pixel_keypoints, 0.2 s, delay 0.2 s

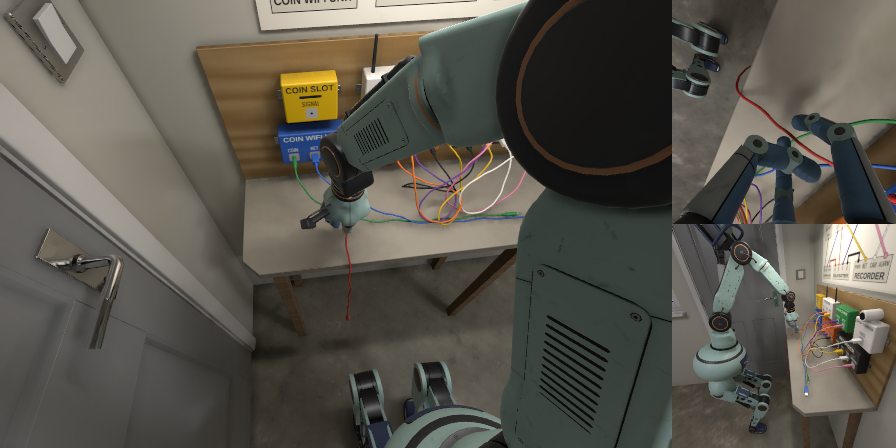R 19 5 677, -2 45 89, -11 -89 45, 28, tips 0 28 103, 16 9 147, -17 9 147. Base. Head -8 57. Camera 1396, 0 -54 -84

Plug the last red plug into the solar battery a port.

R510467502509521503507497499t500500499i501500500m500500499 B500500500 E500500
